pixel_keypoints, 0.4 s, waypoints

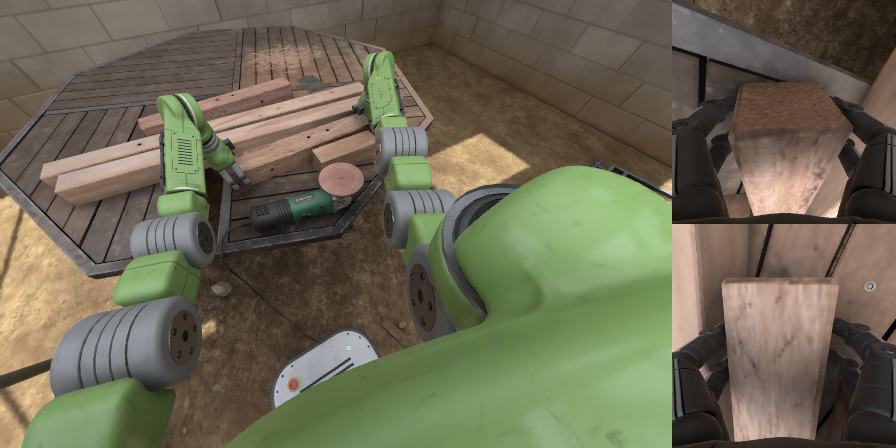R 118 -377 880, 0 18 98, 53 83 -15, 91, tips 18 -55 146, 18 53 147, -18 52 147, -18 -54 147. L -320 -162 749, 9 32 94, -52 -79 32, 83, tips 18 49 147, 18 -50 147, -18 -50 147, -18 49 147. Camera 572, 0 -54 -84

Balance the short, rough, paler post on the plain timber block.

R534319501523338499537366503t500528499i500463496m500463496r500540496 L380391500396411497407439504t500479498i500536494m500536494r500464494
